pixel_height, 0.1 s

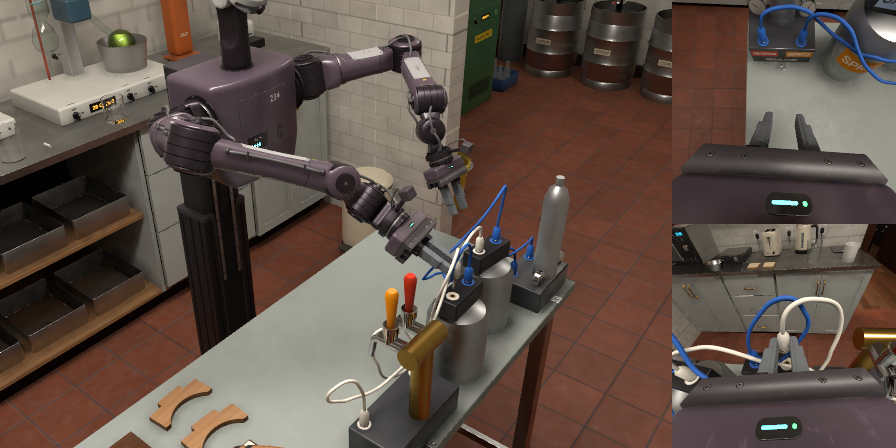R 206 766 1081, 77 42 -48, -52 0 -85, 15. L 293 882 1503, 34 88 -33, -69 0 -72, 32. Base. Camera 1041, -1 52 85, 100 2 0

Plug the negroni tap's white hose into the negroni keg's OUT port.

R449267271500500500485 L457206160 B500500500
